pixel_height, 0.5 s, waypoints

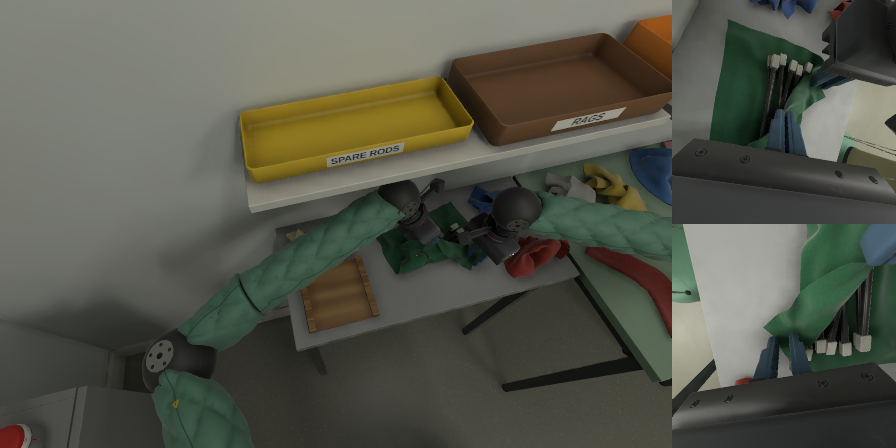R 332 735 348, -6 100 -3, -50 0 87, 16. L 223 690 382, 54 84 3, 38 -21 -90, 2. Base. Camera 748, -2 85 52, 100 3 0

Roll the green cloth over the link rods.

R473256013499500501492 L432237059500500500498 B500500500
